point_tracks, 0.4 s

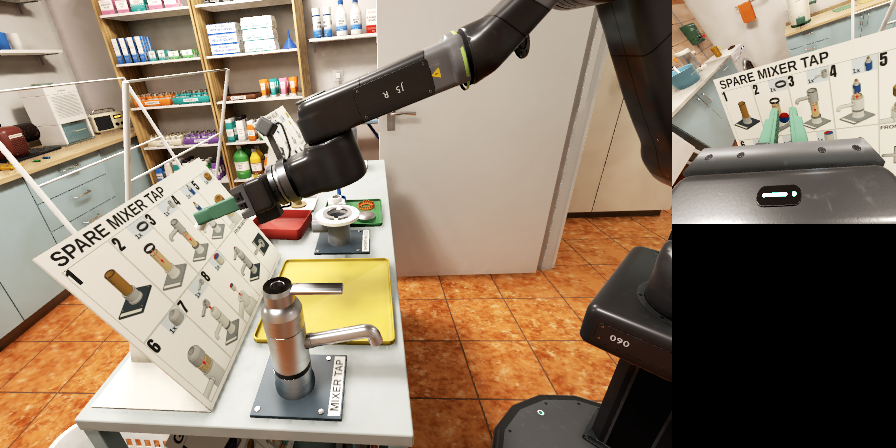R -205 -14 540, -92 36 13, 3 -25 97, 14. Camera 1308, -8 -89 -45
0: (274.0, 185.6, 0.524)
1: (201.2, 216.4, 0.523)
2: (209.8, 211.5, 0.556)

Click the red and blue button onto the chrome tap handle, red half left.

0: (263.0, 183.1, 0.498)
1: (185.9, 222.7, 0.477)
2: (187.8, 218.4, 0.495)
